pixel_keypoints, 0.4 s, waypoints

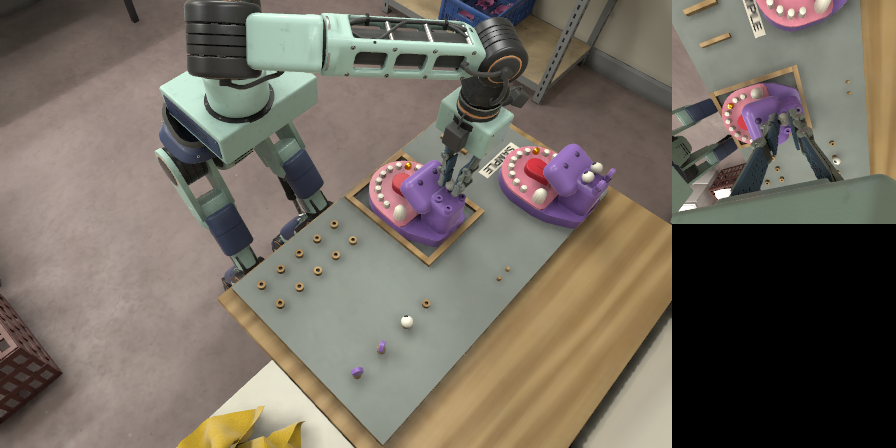R 210 -78 899, -1 53 85, 68 62 -38, 18. Base. Camera 865, 0 -53 -85

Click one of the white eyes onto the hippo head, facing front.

R629373512607432509620446512 B500500500
